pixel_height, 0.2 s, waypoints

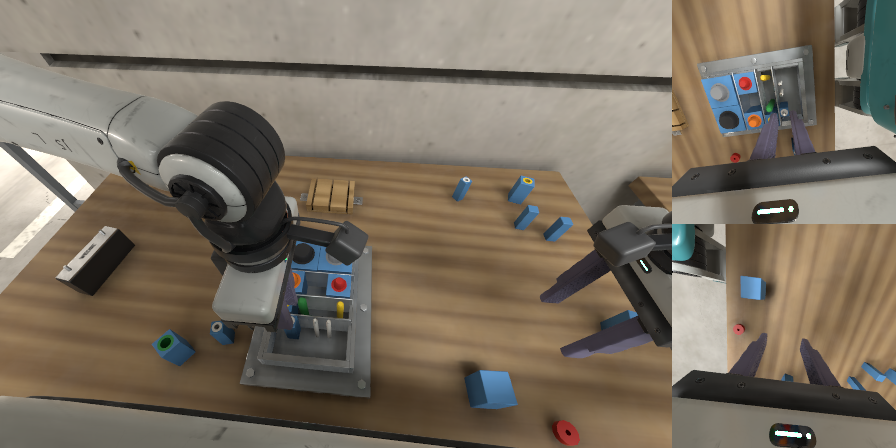R 311 373 127, 0 100 0, 9 0 100, 62. L -71 375 144, 0 100 0, -9 0 -100, 23. Base. Head 5 52. Camera 486, 0 78 62, 100 0 0

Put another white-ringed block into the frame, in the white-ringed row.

R563321113 L285309111500500500500 B498500510
